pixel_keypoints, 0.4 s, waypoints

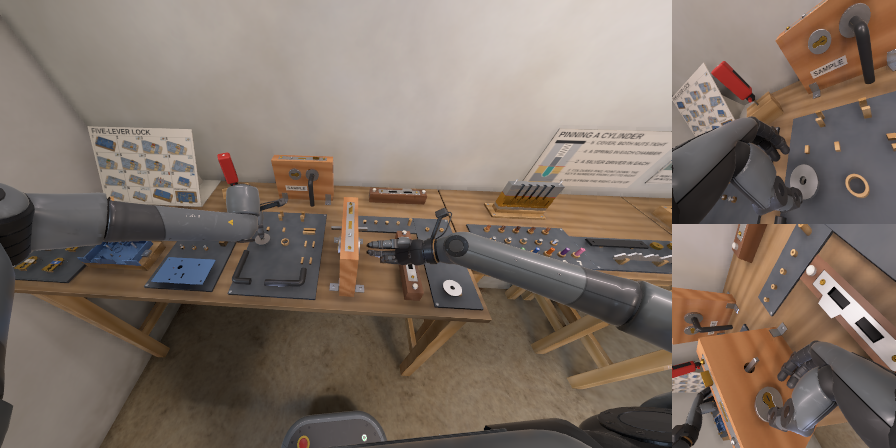R 105 64 628, -100 -5 2, 0 29 96, 38, tips 17 19 124, 26 74 124, 6 74 124, -13 40 66. L -257 11 744, 0 71 71, 48 62 -62, 50, tips 16 -14 124, 27 -80 125, 6 -80 125, -13 -40 67. Base. Camera 610, 0 -70 -71

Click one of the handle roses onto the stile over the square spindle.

R579535500538529493535535506t500500500i500500500m500500500r500500500 L416477543428528535423505541t500500500i500500500m500500500r500500500 B500500500
